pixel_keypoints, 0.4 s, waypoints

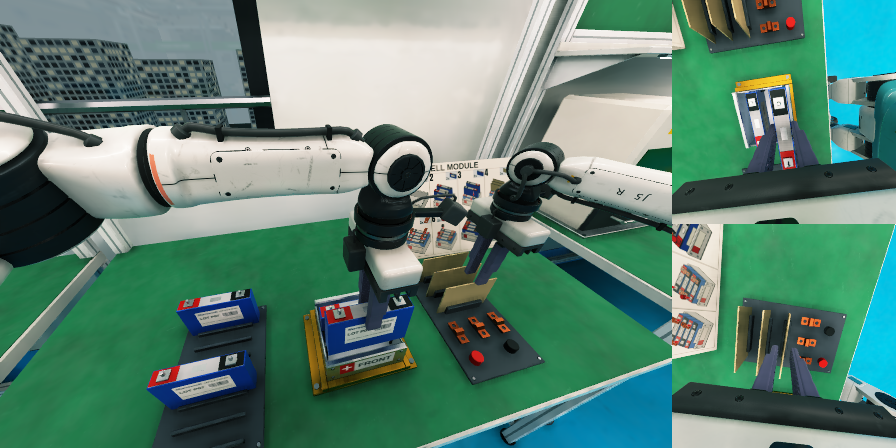R 321 114 512, 0 81 58, 24 56 -79, 22. L 56 148 376, 0 82 57, 23 56 -80, 27. Base. Camera 520, 0 -82 -58

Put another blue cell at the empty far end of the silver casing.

R660511499 L536573554531651576528635517
